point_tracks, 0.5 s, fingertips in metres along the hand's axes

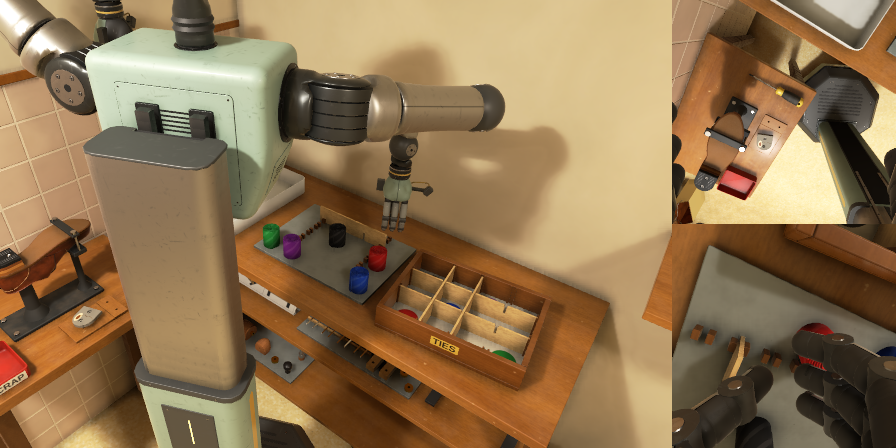R 161 -1 1425, -7 88 47, -11 46 -88, 13, tips 0 -16 145, 23 14 146, 0 14 147, -23 14 147. L -527 -362 1240, -4 82 58, 97 16 -16, 126, tips 0 76 145, 23 -74 147, 0 -74 147, -23 -74 147. Base. Camera 951, 4 -81 -58
0: (397.0, 184.1, 1.369)
1: (391.5, 220.0, 1.439)
2: (391.4, 225.2, 1.410)
3 thumb: (0.000, -0.016, 0.145)
4 index: (0.023, 0.014, 0.146)
5 middle: (0.000, 0.014, 0.147)
6 ring: (-0.023, 0.014, 0.147)
10: (112.5, 27.4, 1.171)
11: (150.1, 80.9, 1.229)
12: (96.9, 74.4, 1.252)
13 thumb: (0.000, 0.076, 0.145)
14 index: (0.023, -0.074, 0.147)
15 middle: (0.000, -0.074, 0.147)
16 ring: (-0.023, -0.074, 0.147)
base: (0.000, 0.000, 0.000)

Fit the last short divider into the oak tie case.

0: (371.1, 166.4, 1.443)
1: (367.7, 201.4, 1.513)
2: (362.3, 204.9, 1.488)
10: (112.1, 27.5, 1.171)
11: (149.7, 81.0, 1.228)
12: (96.5, 74.5, 1.252)
